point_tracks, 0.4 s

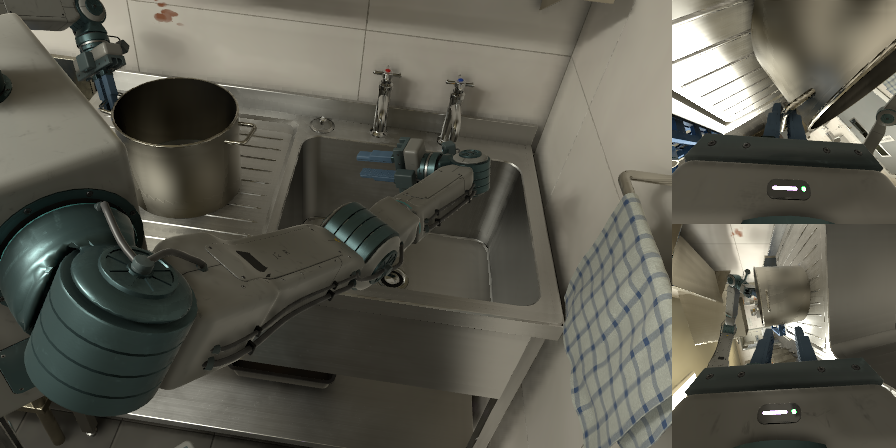R 59 -117 1167, -89 -12 43, 20 76 62, 30. L -494 -262 1300, 28 96 2, 83 -23 -51, 9. Camera 1197, 7 -72 -69
0: (422.8, 168.6, 1.115)
1: (362.5, 153.2, 1.152)
2: (366.7, 173.9, 1.183)
10: (95.1, 51.4, 1.298)
11: (114.7, 101.9, 1.292)
12: (106.4, 106.3, 1.307)

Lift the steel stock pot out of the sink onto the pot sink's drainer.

0: (421.3, 168.1, 1.114)
1: (361.0, 152.8, 1.150)
2: (365.2, 173.5, 1.181)
10: (93.6, 52.0, 1.300)
11: (111.6, 103.1, 1.297)
12: (105.8, 106.1, 1.307)
